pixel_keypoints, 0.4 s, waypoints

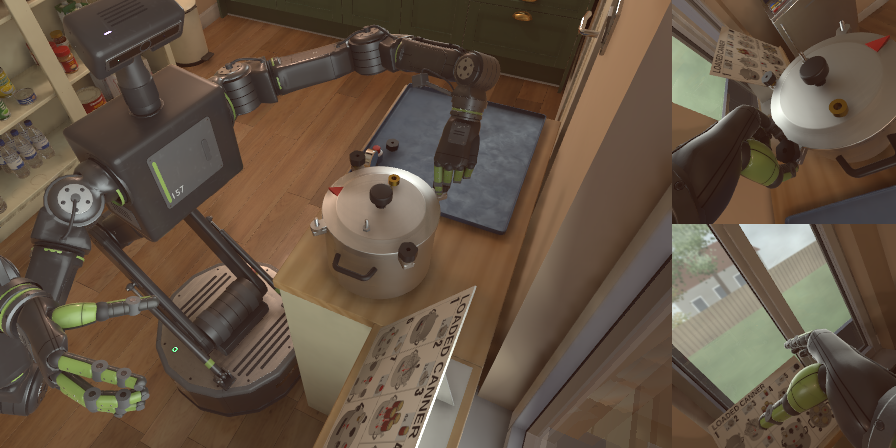R -217 131 538, 97 3 24, 18 60 -78, 96, tips 15 -12 123, 21 106 124, 4 106 125, -13 107 122, -28 104 102. L 218 -85 984, 5 64 77, 37 -73 58, 17, tips 15 -25 124, 15 -69 125, 7 -45 63, -10 -42 56, -22 -42 51. Base. Camera 898, -4 -64 -77

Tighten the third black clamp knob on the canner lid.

R185678499i500500500r500500500 L613368501608432494601441506t501483496i502517496m500500500r499499499l500500500 B500500500
